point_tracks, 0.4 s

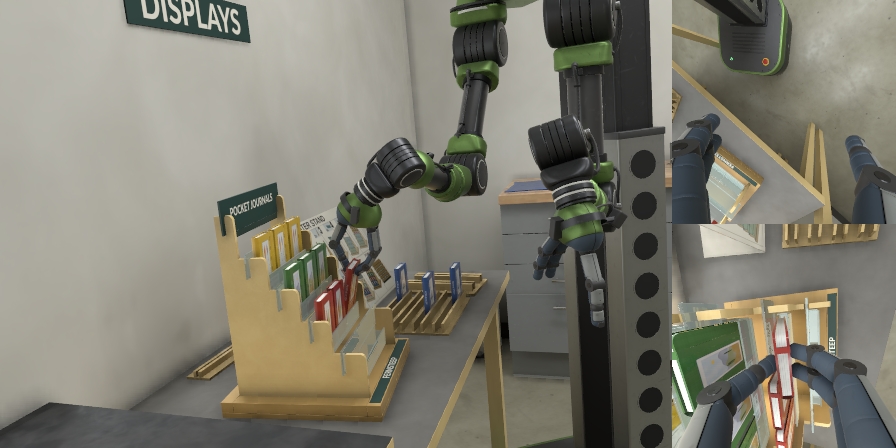R 36 84 1239, -9 95 30, 96 17 -24, 9, tips 0 -13 145, 12 13 146, -12 13 146. L 368 107 954, 5 91 41, 22 39 -90, 126, tips 0 75 145, 12 -74 147, -12 -74 147. Base. Camera 504, -11 -98 -16
0: (358.6, 208.1, 1.203)
1: (345.8, 263.0, 1.242)
2: (359.4, 265.6, 1.235)
3: (0.000, -0.013, 0.145)
4: (0.012, 0.013, 0.146)
5: (-0.012, 0.013, 0.146)
10: (576.5, 221.7, 0.906)
11: (596.5, 315.3, 0.889)
12: (543.6, 270.0, 1.020)
13: (0.000, 0.075, 0.145)
14: (0.012, -0.074, 0.147)
15: (-0.012, -0.074, 0.147)
base: (0.000, 0.000, 0.000)

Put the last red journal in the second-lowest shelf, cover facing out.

0: (356.2, 212.7, 1.221)
1: (344.6, 268.2, 1.252)
2: (354.0, 270.0, 1.247)
3: (0.000, -0.004, 0.141)
4: (0.012, 0.005, 0.143)
5: (-0.012, 0.004, 0.143)
10: (576.1, 221.6, 0.906)
11: (596.2, 315.2, 0.889)
12: (543.4, 270.0, 1.020)
